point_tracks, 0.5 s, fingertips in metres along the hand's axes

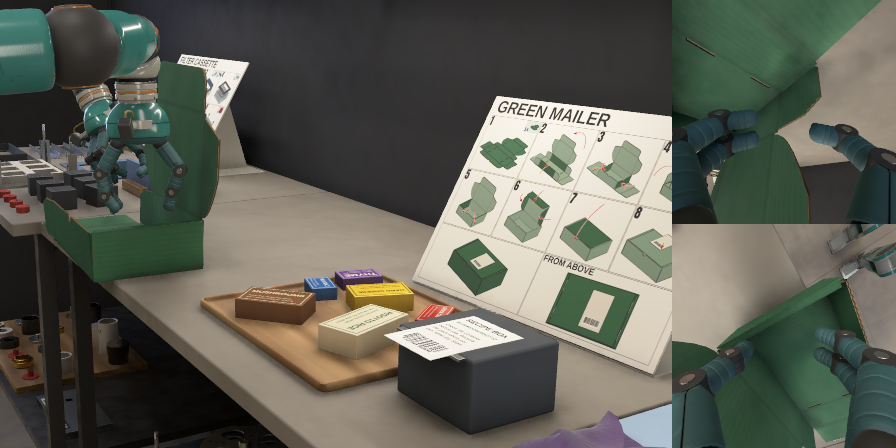R -287 -34 1346, 1 98 21, -100 1 -3, 61, tips 0 -40 145, 12 38 146, -12 38 146. L -363 -81 1615, 44 89 -11, 45 -12 88, 45, tips 0 32 130, 12 -31 131, -12 -31 131. Base. Camera 385, 1 -97 -23
0: (136.8, 119.1, 1.320)
1: (168.5, 200.0, 1.347)
2: (113.5, 200.7, 1.345)
3 thumb: (0.000, -0.040, 0.145)
4 index: (0.012, 0.038, 0.146)
5 middle: (-0.012, 0.038, 0.146)
10: (103.0, 118.0, 1.628)
11: (142.6, 176.1, 1.644)
12: (118.6, 178.9, 1.586)
13 thumb: (0.000, 0.032, 0.130)
14 index: (0.012, -0.031, 0.131)
15 middle: (-0.012, -0.031, 0.131)
base: (0.000, 0.000, 0.000)

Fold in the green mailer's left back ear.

0: (133.2, 117.7, 1.325)
1: (168.0, 196.0, 1.373)
2: (103.6, 201.0, 1.332)
3 thumb: (0.000, -0.047, 0.145)
4 index: (0.012, 0.046, 0.146)
5 middle: (-0.012, 0.046, 0.146)
10: (102.6, 118.3, 1.628)
11: (142.3, 176.4, 1.644)
12: (118.4, 179.3, 1.587)
13 thumb: (0.000, 0.033, 0.130)
14 index: (0.012, -0.032, 0.131)
15 middle: (-0.012, -0.030, 0.130)
